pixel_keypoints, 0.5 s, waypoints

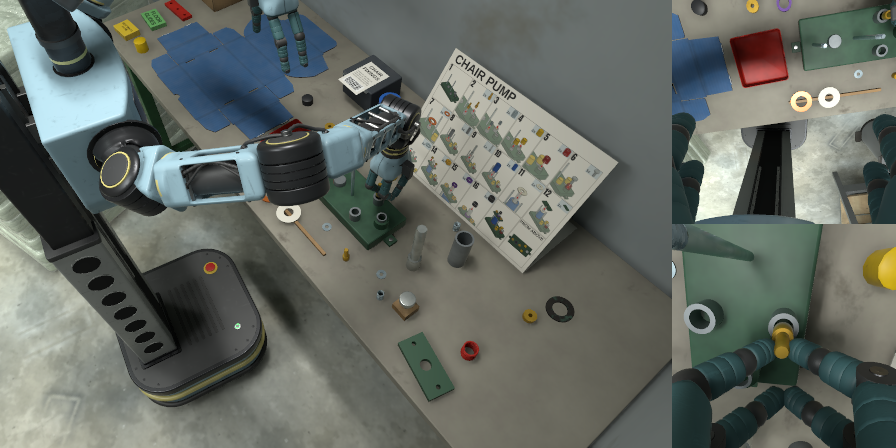R 113 -75 1137, -1 56 83, 71 -58 40, 5, tips 19 -12 130, 19 10 129, -19 6 128, -19 -6 128. L -107 -344 980, -1 55 83, 48 73 -48, 112, tips 19 66 131, 19 -66 131, -19 -66 131, -19 66 131. Base. Camera 999, 0 -55 -83

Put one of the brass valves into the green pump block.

R555396506547453507553447504t500506498i500492496m500495497r500505497 L437144500458259500429200500 B500500500
